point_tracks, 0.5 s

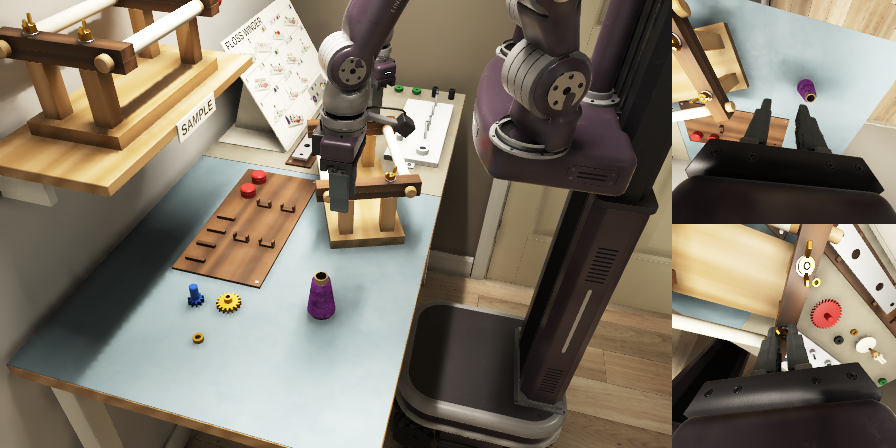R 77 -251 1185, -2 78 63, -55 -53 64, 14. L 11 -44 855, -1 78 62, -26 60 -76, 36. Base. Camera 700, 1 -78 -63
0: (373.1, 57.8, 1.110)
1: (374.0, 113.4, 1.174)
2: (364.9, 107.3, 1.196)
10: (343.3, 128.6, 0.781)
11: (337.6, 205.3, 0.834)
12: (346.2, 185.8, 0.877)
base: (0.000, 0.000, 0.000)

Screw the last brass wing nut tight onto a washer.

0: (373.3, 58.0, 1.111)
1: (384.2, 110.6, 1.187)
2: (355.0, 110.3, 1.185)
10: (343.4, 128.5, 0.781)
11: (337.6, 205.2, 0.834)
12: (346.2, 185.8, 0.877)
